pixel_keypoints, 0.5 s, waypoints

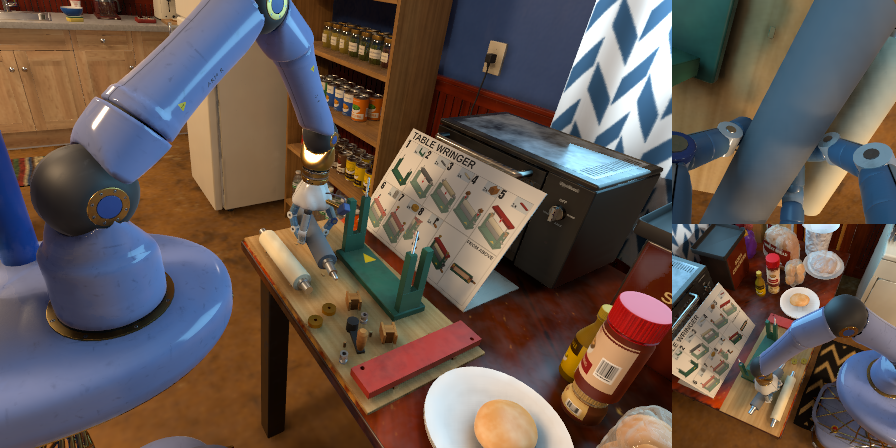R -68 31 981, -14 86 49, -92 6 -38, 31, tips 0 -34 147, 10 15 142, -9 15 141. Base. Camera 606, 9 -85 -51

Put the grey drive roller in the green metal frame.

R465411434482483433458479467t500505498i513498503m487498504 B500500500
